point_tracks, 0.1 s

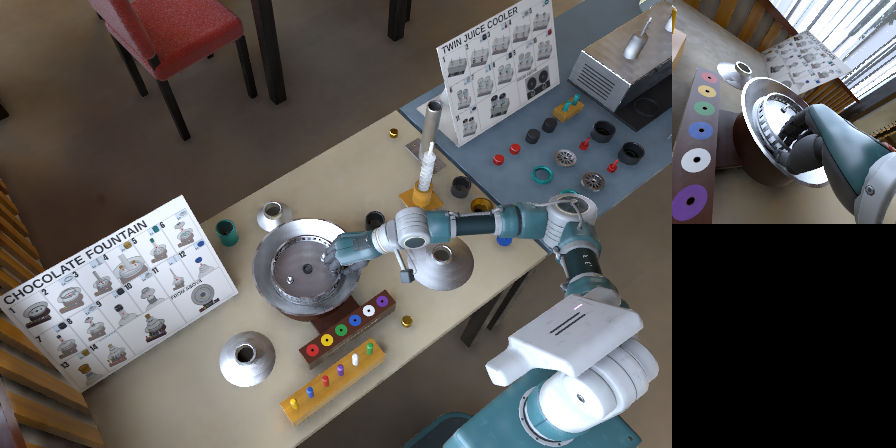R 13 111 1251, -27 49 83, -96 -5 -28, 11, tips 15 34 124, 21 62 125, 4 59 125, -13 61 122, -27 58 109. Base. Camera 1222, -3 -51 -86
0: (355.6, 247.2, 1.151)
1: (346.8, 270.1, 1.256)
2: (334.2, 269.7, 1.247)
3: (0.015, 0.034, 0.124)
4: (0.021, 0.062, 0.125)
5: (0.004, 0.059, 0.125)
6: (-0.013, 0.061, 0.122)
7: (-0.027, 0.058, 0.109)
base: (0.000, 0.000, 0.000)

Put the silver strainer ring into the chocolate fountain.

0: (355.7, 247.2, 1.151)
1: (347.7, 270.1, 1.256)
2: (333.3, 269.7, 1.246)
3: (0.015, 0.030, 0.125)
4: (0.021, 0.062, 0.126)
5: (0.004, 0.061, 0.125)
6: (-0.013, 0.062, 0.122)
7: (-0.027, 0.064, 0.109)
